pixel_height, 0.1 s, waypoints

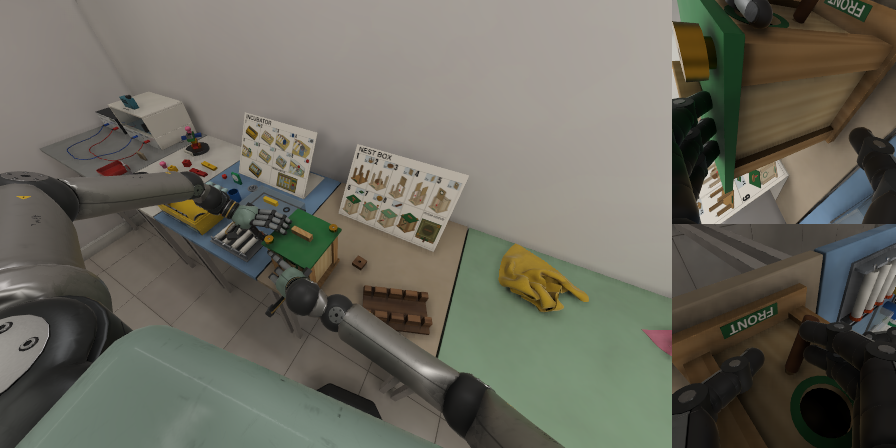R -147 643 347, -33 74 58, -71 -60 36, 32, tips 0 -26 145, 23 21 144, 0 24 147, -23 97 134. L -196 588 481, 82 56 -16, -54 83 13, 110, tips 0 65 145, 23 -63 147, 0 -63 147, -23 -62 147. Base. Head 20 48. Camera 730, 0 74 67, 100 0 0

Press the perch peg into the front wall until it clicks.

R287277087500500500501t500500500i500520504m500500500r500504496 L276238121499500508486t500500500i500533502m500527502r500521502 B500500500 E503500
